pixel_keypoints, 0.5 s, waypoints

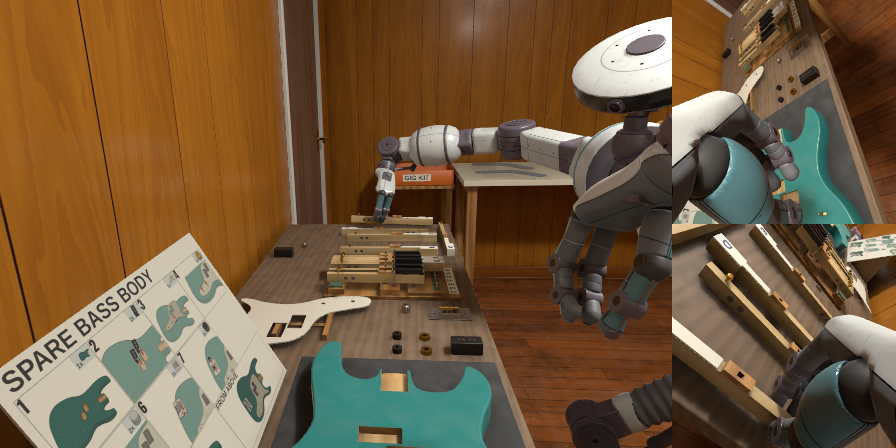R 157 -28 1703, -24 92 30, -12 28 -95, 7, tips 21 43 153, 33 70 155, 9 71 154. L 264 88 476, -25 97 8, 21 13 -97, 20, tips 21 -38 153, 34 -78 154, 9 -78 155. Base. Camera 490, -4 -96 -28

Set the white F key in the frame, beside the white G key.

R552403450541452448541453453t502517495i498491497m499493497 L794456499776639494743618503t500500500i500500500m500500500 B500500500
